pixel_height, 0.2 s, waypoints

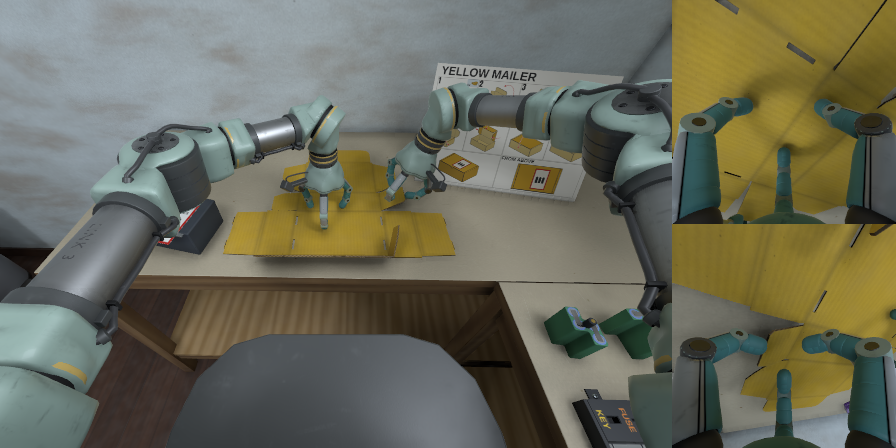R 152 475 529, -28 96 4, -95 -28 15, 43, tips 0 -29 131, 26 15 133, -26 15 133. L -27 499 496, 0 100 0, -86 1 52, 78, tips 0 47 147, 42 -23 146, -40 -23 146. Base. Head 0 48. Camera 516, 0 74 67, 100 0 0

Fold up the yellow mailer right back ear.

R388189054500500501496t500507498i500500500m500500500 L325215000501498500503t500500501i495488502m496503502 B500500500 E499500
